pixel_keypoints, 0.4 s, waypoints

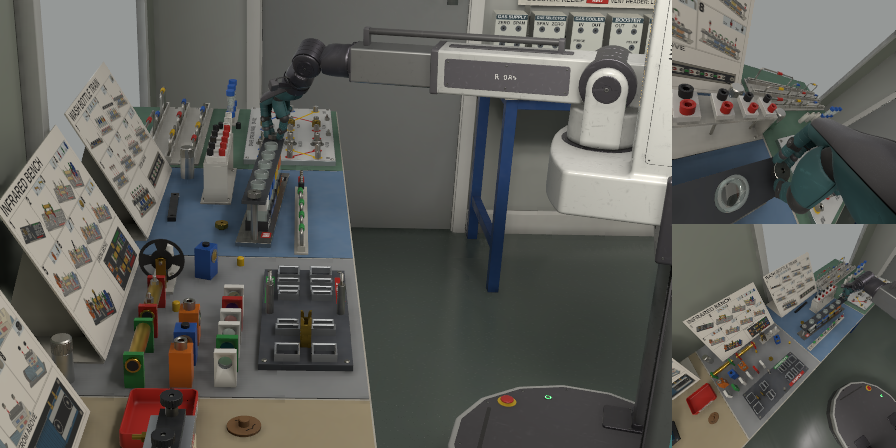R -145 -211 2420, -4 92 38, -61 -33 72, 15, tips 9 32 121, 25 60 122, 6 65 123, -8 29 64, -17 31 56. Base. Camera 849, 3 -92 -38

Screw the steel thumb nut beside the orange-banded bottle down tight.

R438289500439366502436362498t516526488i496488497m499483493r500500499l501500501 B500500500
